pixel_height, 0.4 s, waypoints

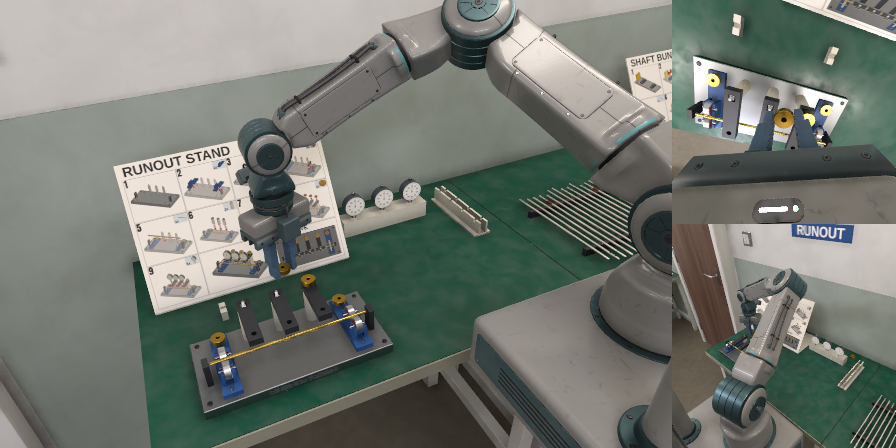R -123 520 671, 0 100 0, 73 0 68, 25. Base. Camera 668, -3 55 84, 100 6 0

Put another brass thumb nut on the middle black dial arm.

R274278133500471501476 B500500500
